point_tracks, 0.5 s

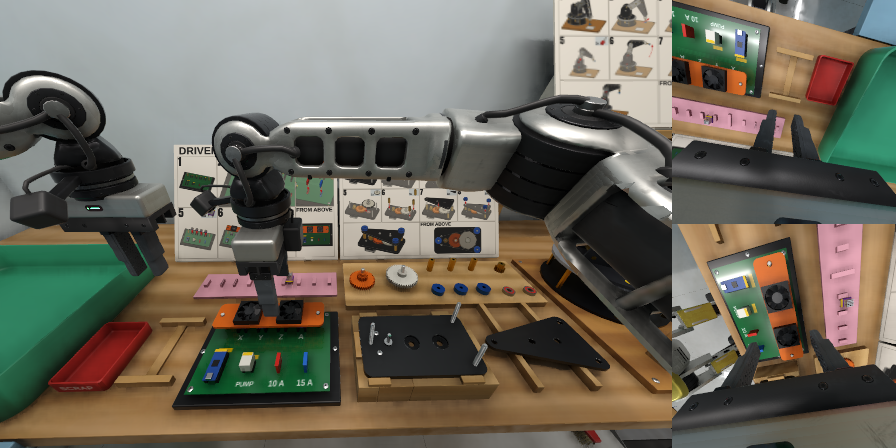R -91 96 345, 0 87 49, -2 -49 87, 70. L -280 62 333, 0 87 50, -100 0 -1, 22. Base. Camera 376, 0 -87 -50
0: (264.0, 216.8, 0.285)
1: (269.1, 310.0, 0.306)
2: (281.4, 266.2, 0.384)
10: (105.5, 188.6, 0.273)
11: (132.5, 264.8, 0.333)
12: (161.0, 264.6, 0.333)
base: (0.000, 0.000, 0.000)

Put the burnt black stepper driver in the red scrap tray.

0: (252.1, 230.0, 0.296)
1: (257.8, 319.0, 0.317)
2: (272.0, 274.6, 0.395)
10: (105.0, 188.6, 0.273)
11: (132.2, 264.8, 0.333)
12: (160.7, 264.7, 0.333)
